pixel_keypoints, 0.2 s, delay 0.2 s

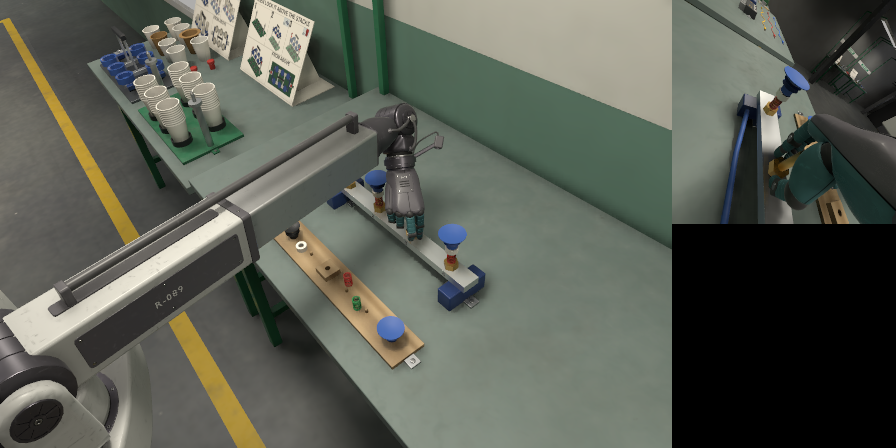R 166 11 1086, 13 72 68, 3 69 -73, 25, tips 14 26 122, 25 64 123, 6 68 122, -7 29 65, -17 31 57. Base. Camera 862, -13 -71 -69

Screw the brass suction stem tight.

R574443499565498499587514501t501496500i499509499m500506500r499501506l500499508 B500500500
